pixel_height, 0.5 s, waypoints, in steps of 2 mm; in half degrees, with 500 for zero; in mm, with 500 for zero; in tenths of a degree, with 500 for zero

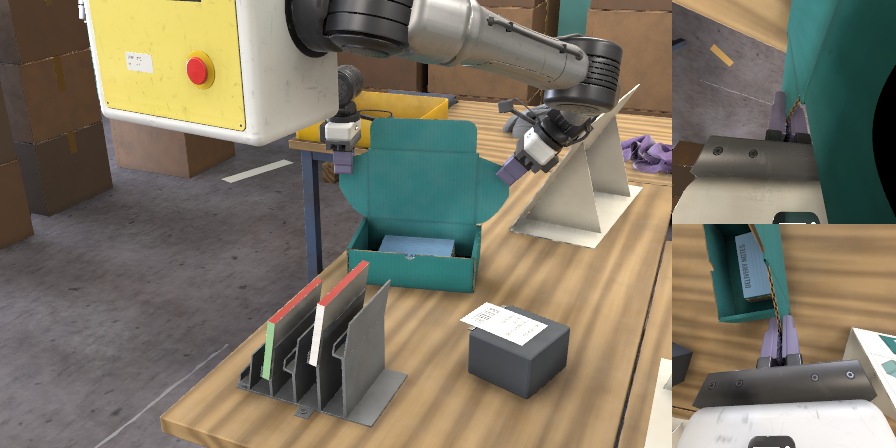R 324 508 1393, -65 75 15, 24 2 97, 3. L 0 508 1474, -1 100 -1, -26 -2 -97, 3. Base. Camera 1535, -1 40 92, 100 3 0

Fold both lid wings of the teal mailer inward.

R506175514500516500501 L343167513500484500501
